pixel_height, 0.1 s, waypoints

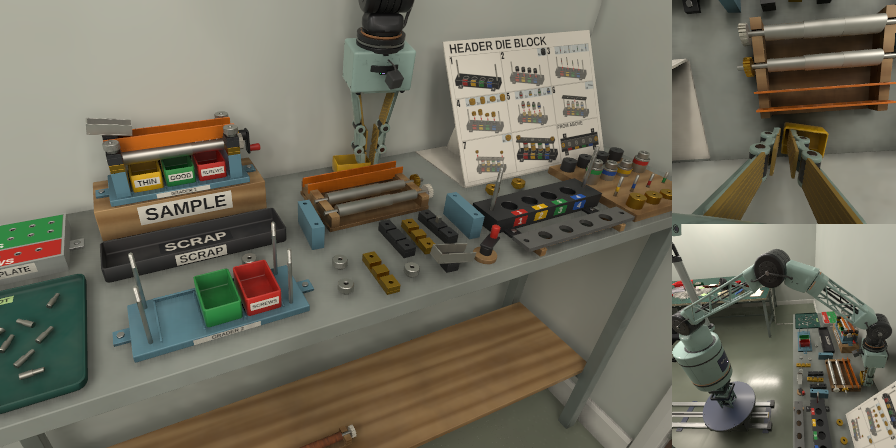R 82 433 919, -2 99 10, -98 0 -22, 15. Base. Camera 472, 2 56 83, 100 -3 0

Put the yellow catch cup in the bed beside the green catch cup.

R367155037499499500485 B500500500
